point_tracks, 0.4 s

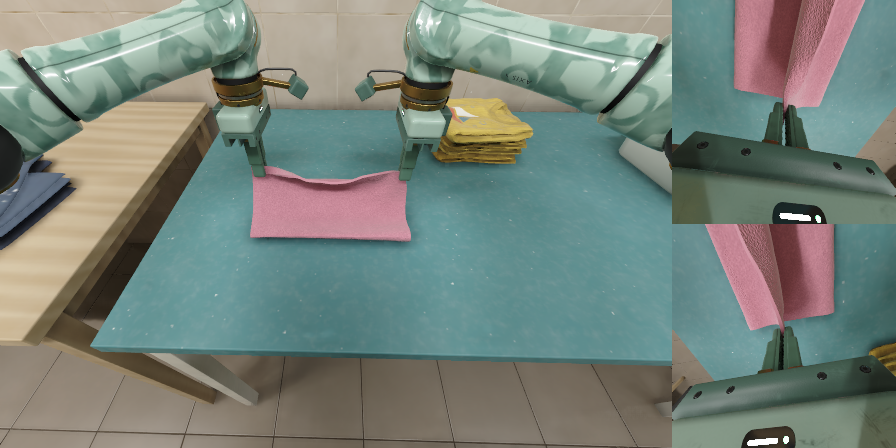R 124 -94 472, -1 69 72, 3 -72 69, 3. L -139 -103 479, 0 69 72, -3 72 -69, 6. Base. Head 0 49. Camera 399, 0 -66 -75
0: (420.5, 102.5, 0.385)
1: (405.0, 174.5, 0.464)
2: (403.0, 167.1, 0.479)
10: (241.8, 98.8, 0.393)
11: (257.2, 170.9, 0.470)
12: (260.6, 162.8, 0.488)
base: (0.000, 0.000, 0.000)
head: (-0.001, 0.851)

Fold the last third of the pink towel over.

0: (413.1, 109.0, 0.422)
1: (399.9, 174.6, 0.501)
2: (398.4, 168.6, 0.515)
10: (250.3, 105.5, 0.429)
11: (263.2, 171.8, 0.505)
12: (266.2, 163.8, 0.524)
head: (-0.002, 0.851)
